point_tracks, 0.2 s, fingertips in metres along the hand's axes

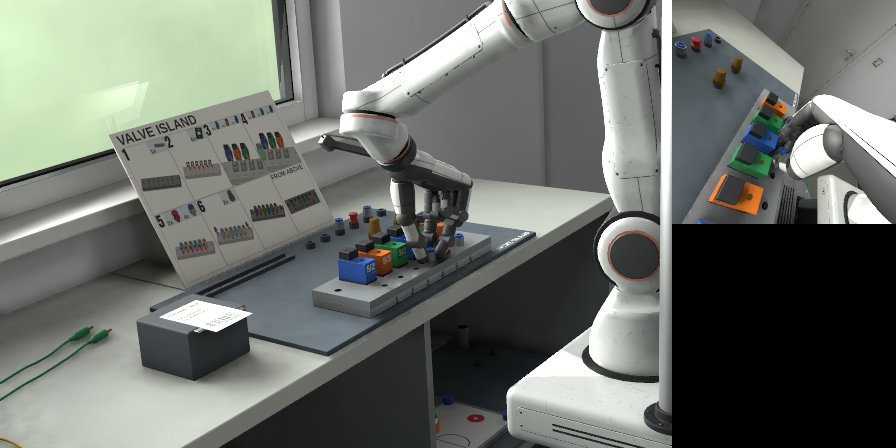R 155 40 1875, 11 95 29, 68 -28 67, 8, tips 21 49 176, 34 77 178, 8 80 178, -14 61 79, -31 60 72. Base. Camera 656, -8 -95 -29
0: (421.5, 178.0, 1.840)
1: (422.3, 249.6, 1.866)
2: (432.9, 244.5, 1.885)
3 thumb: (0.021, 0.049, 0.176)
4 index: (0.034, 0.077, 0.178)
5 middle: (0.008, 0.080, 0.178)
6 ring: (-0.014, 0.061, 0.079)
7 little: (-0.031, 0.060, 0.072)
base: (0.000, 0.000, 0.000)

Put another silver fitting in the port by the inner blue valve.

0: (421.2, 177.9, 1.840)
1: (421.6, 249.6, 1.865)
2: (433.0, 244.2, 1.885)
3 thumb: (0.021, 0.048, 0.176)
4 index: (0.034, 0.079, 0.178)
5 middle: (0.008, 0.081, 0.178)
